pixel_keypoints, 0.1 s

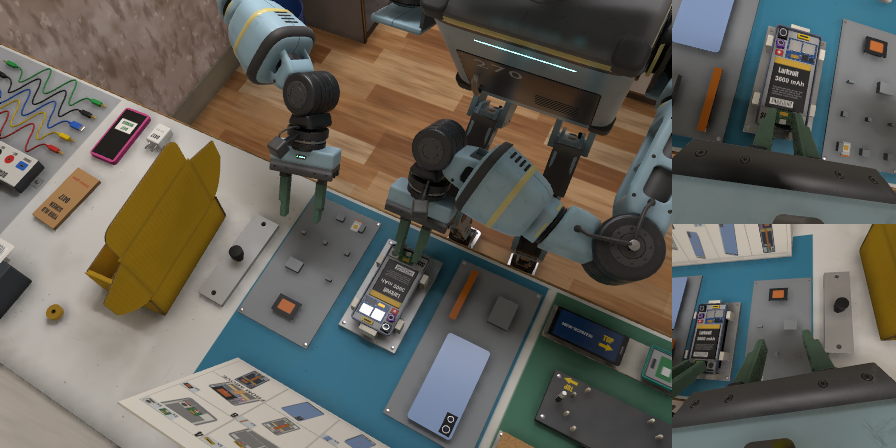R -62 -21 1026, -11 92 38, -95 -21 23, 50. L 128 48 1030, -17 83 53, -86 -39 33, 23. Base. Camera 1836, -11 -48 -87

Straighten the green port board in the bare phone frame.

R470382500483487500446475500 L588452499561533499581545500 B500500500
